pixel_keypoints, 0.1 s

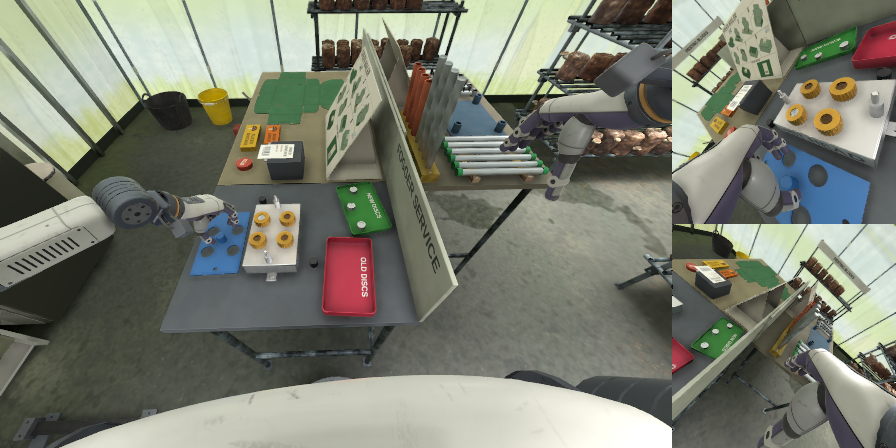R 307 -92 381, 0 61 79, -10 -78 61, 96, tips 15 -12 123, 21 106 124, 4 106 125, -13 107 122, -28 104 102. L -294 19 618, 0 61 79, -52 67 -52, 50, tips 15 -14 124, 24 -79 125, 6 -79 125, -10 -40 64, -22 -40 57. Base. Head -6 52. Camera 555, 0 -61 -79

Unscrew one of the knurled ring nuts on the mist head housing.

R754292500 L377457466388527461404491479t500500500i500500500m500500500r500500500l501500501 B500500500
